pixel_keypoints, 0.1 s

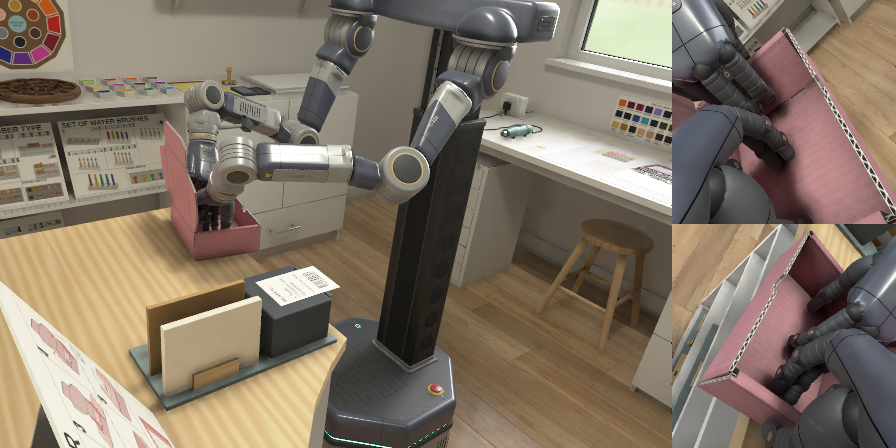R -296 -42 1250, -31 84 45, 41 54 -73, 20, tips 15 31 124, 24 66 125, 6 66 125, -10 41 62, -21 39 56. L -249 24 1165, -14 90 42, 52 43 -74, 48, tips 15 -15 124, 24 -79 125, 6 -78 126, -9 -40 65, -21 -40 59. Base. Camera 1389, 10 -90 -43

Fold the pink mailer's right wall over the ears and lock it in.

R377396506365467496368474506t501510497i499490498m500494498r500500499l500500500 L384443504386533505376513501t499499500i500503500m500500500r500500500l499500499 B500500500
